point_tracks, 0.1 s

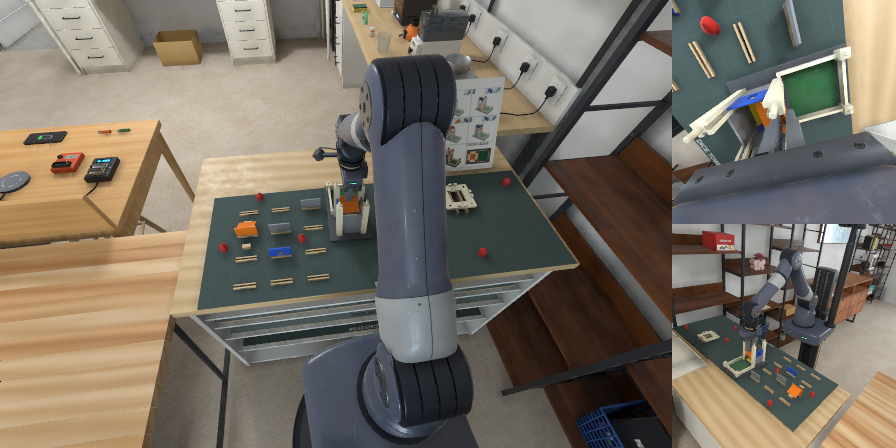R 37 -86 853, -1 58 81, -11 -81 58, 9. Base. Camera 747, 0 -60 -80
0: (349.7, 162.8, 0.756)
1: (348.4, 197.4, 0.845)
2: (347.1, 190.0, 0.862)
base: (0.000, 0.000, 0.000)

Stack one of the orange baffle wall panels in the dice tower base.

0: (349.7, 163.1, 0.757)
1: (348.6, 198.9, 0.843)
2: (346.9, 189.2, 0.865)
